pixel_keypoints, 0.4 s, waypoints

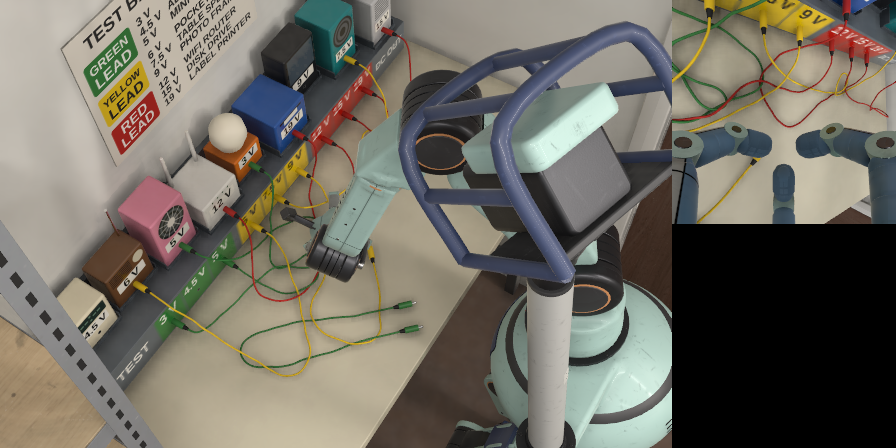R 1 1 1653, 1 -18 98, 82 -56 -11, 22, tips 0 -19 133, 16 10 133, -17 9 132. Base. Camera 1541, -7 -53 -84

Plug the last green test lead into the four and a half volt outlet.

R492537497499529497524520491t500500500i501500500m499500501 B500500500
